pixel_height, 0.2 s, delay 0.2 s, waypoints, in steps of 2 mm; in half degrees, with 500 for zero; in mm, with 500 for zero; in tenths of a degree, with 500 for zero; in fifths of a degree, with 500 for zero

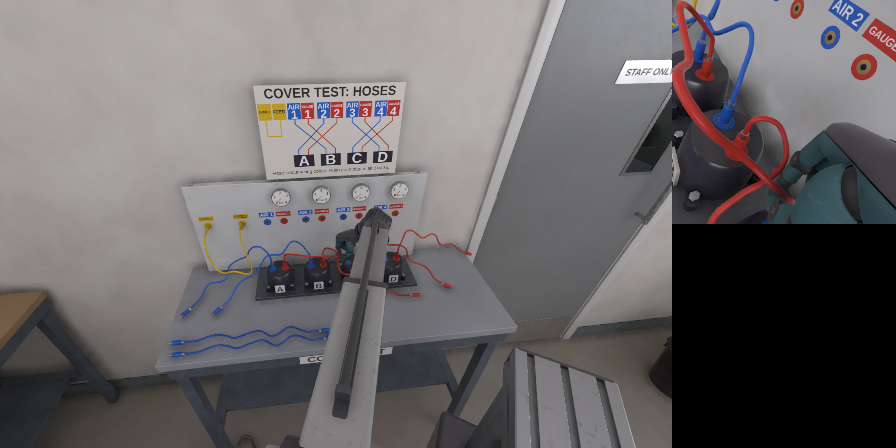R 26 736 835, -10 99 -9, -69 0 73, 0, tips 18 45 119, 22 55 120, 7 37 87, -9 32 78, -19 32 71. Base. Head -64 35. Camera 1696, 0 58 82, 100 0 0

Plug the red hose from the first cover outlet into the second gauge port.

R342255480500501500500t502512494i498486493m500499500r500500499l501500500 E501500
